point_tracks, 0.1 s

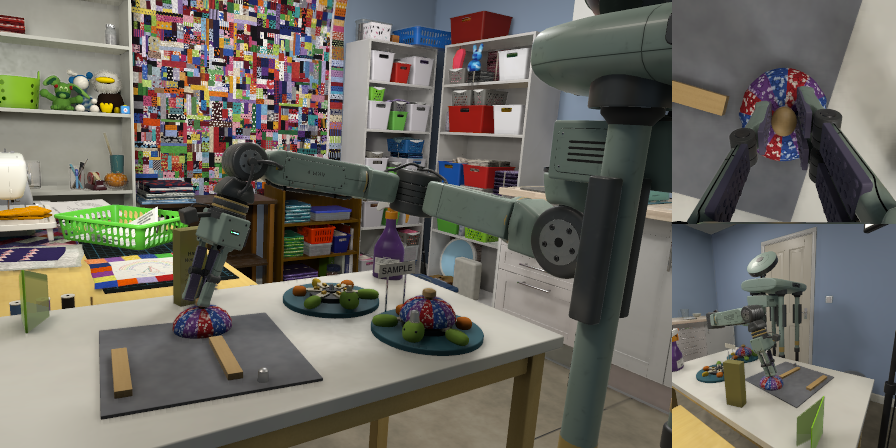R -237 123 907, -30 95 -5, -65 -17 74, 21. Base. Camera 365, 5 -98 -18
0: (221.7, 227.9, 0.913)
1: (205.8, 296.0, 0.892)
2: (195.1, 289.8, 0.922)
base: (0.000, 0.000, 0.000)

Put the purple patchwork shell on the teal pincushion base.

0: (225.4, 214.3, 0.913)
1: (208.5, 281.8, 0.894)
2: (199.1, 276.3, 0.923)
